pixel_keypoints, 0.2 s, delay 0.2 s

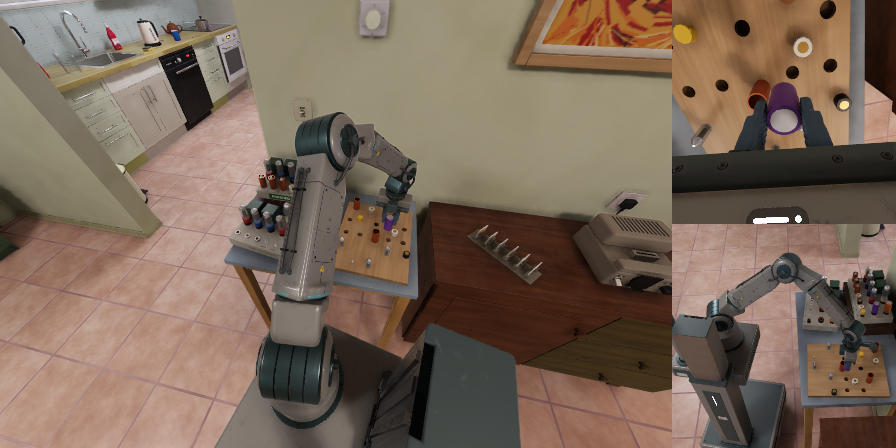R 196 -14 888, 0 68 73, 94 26 -24, 31. Base. Head -67 47. Camera 772, 0 -68 -73

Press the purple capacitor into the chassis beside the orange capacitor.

R531446471525485469531487477 B500500500 E500500
